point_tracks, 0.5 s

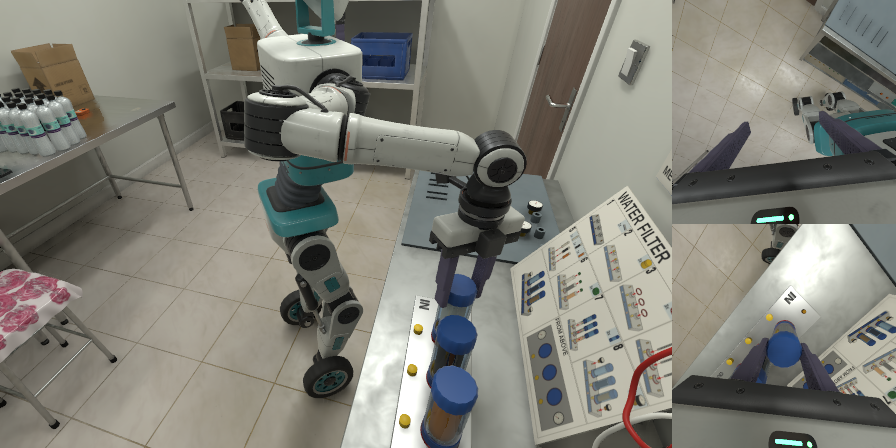R 216 122 617, 2 81 59, 95 -19 23, 57. L -10 -582 1222, 3 80 59, 36 55 -76, 128. Base. Camera 633, -3 -80 -59
0: (472.3, 239.3, 0.546)
1: (438.2, 297.9, 0.608)
2: (476.6, 287.4, 0.626)
10: (330.7, 16.0, 1.151)
11: (339.9, 59.8, 1.166)
12: (325.0, 52.0, 1.279)
base: (0.000, 0.000, 0.000)

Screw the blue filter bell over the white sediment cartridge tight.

0: (473.4, 238.6, 0.548)
1: (441.6, 282.2, 0.638)
2: (476.9, 301.9, 0.600)
10: (330.9, 16.1, 1.152)
11: (340.0, 59.9, 1.167)
12: (325.1, 52.1, 1.279)
